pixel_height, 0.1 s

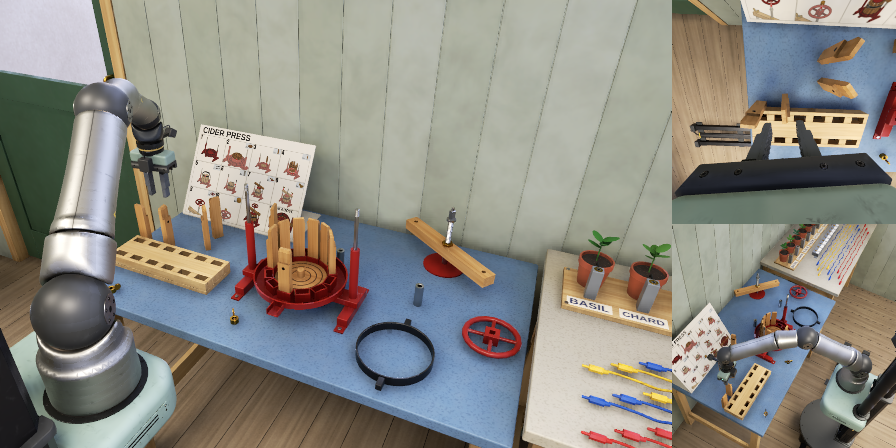R -481 643 1246, 0 100 0, 96 0 -28, 34. Base. Camera 832, 1 51 86, 100 -2 0

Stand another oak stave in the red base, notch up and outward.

R159196170500501500500 B500500500
